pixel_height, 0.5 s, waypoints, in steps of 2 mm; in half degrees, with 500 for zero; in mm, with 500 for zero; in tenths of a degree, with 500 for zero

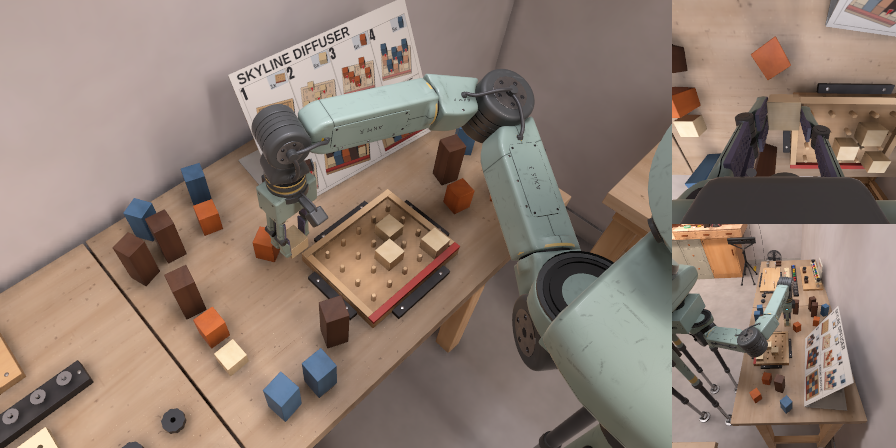R -80 783 540, -1 100 0, 73 0 68, 39. Base. Camera 1749, 0 81 59, 100 0 0

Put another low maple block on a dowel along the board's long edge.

R340224474500500499491 B500500500
